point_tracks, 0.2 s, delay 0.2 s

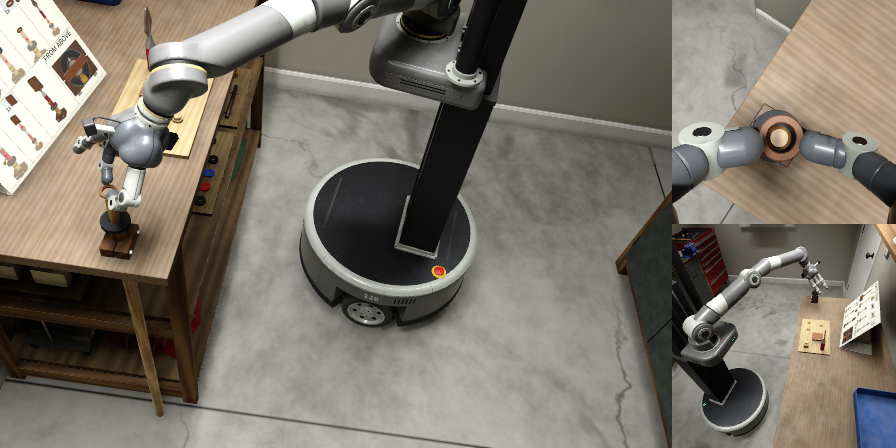R -409 -63 1156, -58 64 50, -41 -76 50, 23, tips 0 -26 158, 30 102 173, 0 20 160, -30 105 172. Base. Camera 1914, 12 -62 -77
0: (135.5, 141.0, 1.095)
1: (110.0, 197.0, 1.145)
2: (104.6, 179.5, 1.166)
3: (0.000, -0.026, 0.158)
4: (0.030, 0.102, 0.173)
5: (0.000, 0.020, 0.160)
6: (-0.030, 0.105, 0.172)
base: (0.000, 0.000, 0.000)

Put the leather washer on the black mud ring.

0: (137.5, 145.9, 1.104)
1: (110.6, 198.2, 1.156)
2: (107.0, 186.7, 1.170)
3: (0.000, -0.022, 0.157)
5: (0.000, 0.015, 0.158)
6: (-0.030, 0.111, 0.168)
